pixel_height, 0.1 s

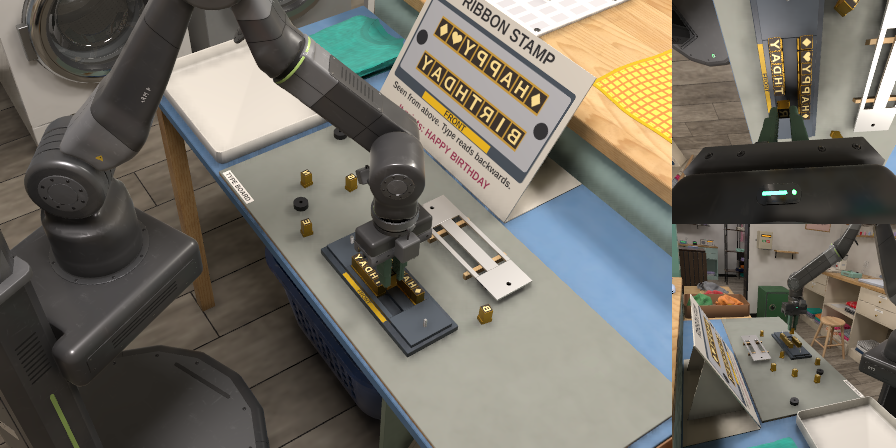R 78 980 827, 1 100 0, 84 0 54, 15. Base. Camera 1072, -1 72 69, 100 1 0

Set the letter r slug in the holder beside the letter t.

R388276089500501500485 B500500500
